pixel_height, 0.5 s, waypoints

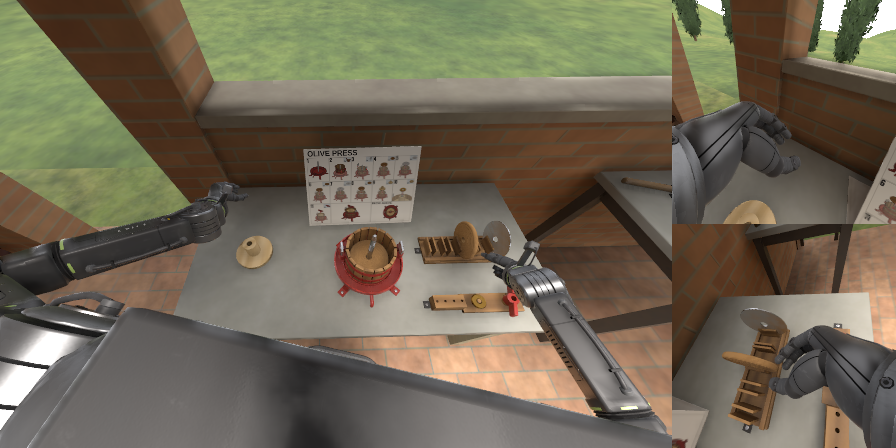R 448 597 284, -31 60 73, 89 46 1, 19, tips 12 23 105, 20 55 105, 5 55 105, -8 33 56, -18 33 50. L -282 495 442, 43 66 62, 79 7 -61, 26, tips 13 -20 104, 18 -59 106, 4 -58 105, -10 -59 102, -23 -60 91. Base. Camera 775, 0 83 55, 100 0 0

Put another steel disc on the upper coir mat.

R520251152506500447501t500500500i500500499m500500500r500500500l500500500 L239191280500500500501t500500500m500500500l500501500 B500500500
